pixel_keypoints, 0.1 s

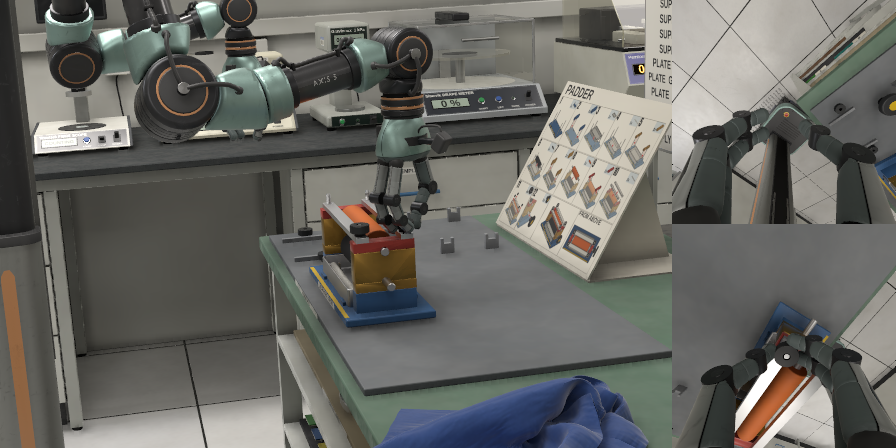R 100 -5 1573, 6 97 22, -71 20 -68, 14, tips 0 -16 145, 12 11 145, -12 19 146. L -172 -178 2164, 5 97 23, 83 9 -55, 32, tips 0 25 146, 12 -24 147, -12 -24 147. Base. Camera 1332, -5 -97 -23

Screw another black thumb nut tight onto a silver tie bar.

R563366502572490498562494505t500523489i500490496m500475490 L406269500419362501401361499i500499500m500500500 B500500500
